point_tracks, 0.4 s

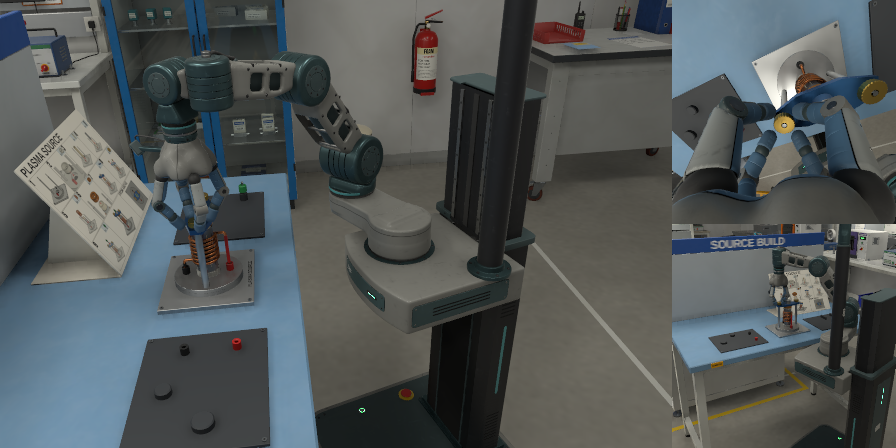R -270 -13 1064, 3 88 47, 87 -25 42, 37, tips 0 -28 157, 28 0 157, 0 28 158, -28 0 158. Base. Camera 1552, -3 -88 -47
0: (183.7, 157.6, 1.008)
1: (178.8, 220.2, 1.052)
2: (208.2, 212.8, 1.076)
3: (0.000, -0.028, 0.157)
4: (0.028, 0.000, 0.157)
5: (0.000, 0.028, 0.158)
6: (-0.028, 0.000, 0.158)
base: (0.000, 0.000, 0.000)

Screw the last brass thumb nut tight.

0: (183.0, 153.2, 1.003)
1: (182.8, 218.9, 1.038)
2: (203.0, 206.1, 1.083)
4: (0.029, 0.000, 0.157)
